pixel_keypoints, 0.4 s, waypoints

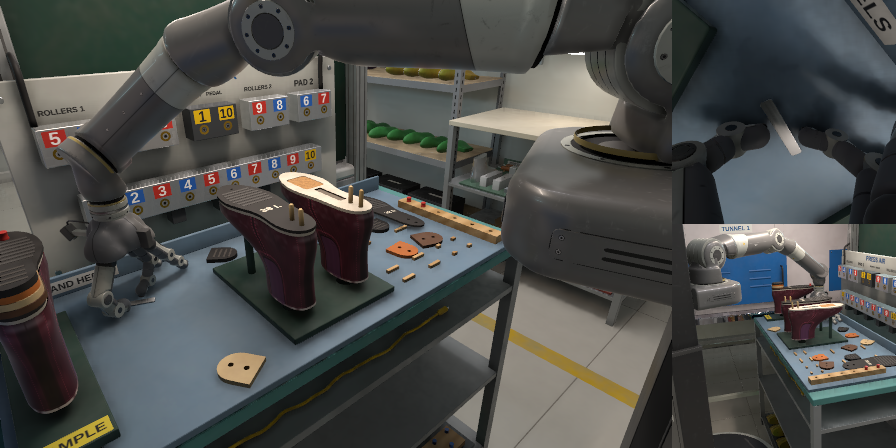R -376 143 798, 2 91 42, 22 -42 88, 29, tips 0 -27 158, 30 123 159, 0 25 160, -30 125 157. Base. Camera 479, -2 -91 -42

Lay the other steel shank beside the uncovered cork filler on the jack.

R284531502292624508305607496t500507500i500502498m500495500r500500500 B500500500
